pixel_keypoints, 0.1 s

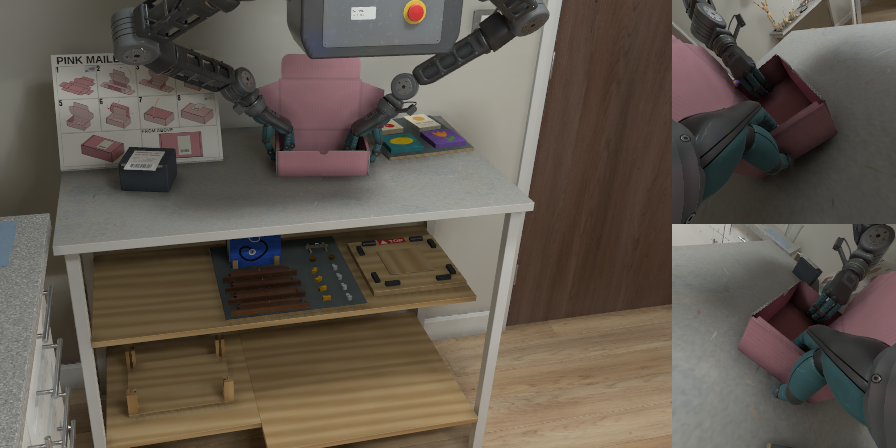R 78 -180 2072, -3 88 47, -98 7 -18, 28, tips 15 26 124, 21 70 125, 4 69 124, -12 67 121. L -156 -184 2046, -3 88 48, -99 2 -11, 4, tips 15 -35 124, 21 -54 126, 4 -55 125, -12 -55 122. Base. Camera 1732, 4 -88 -47

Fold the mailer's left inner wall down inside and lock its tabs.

R529339500537400501518401500t500497500i500500501m500501501r499503501 L442338501438400501444400500t501482494i500511495m499503498r501505498 B500500500
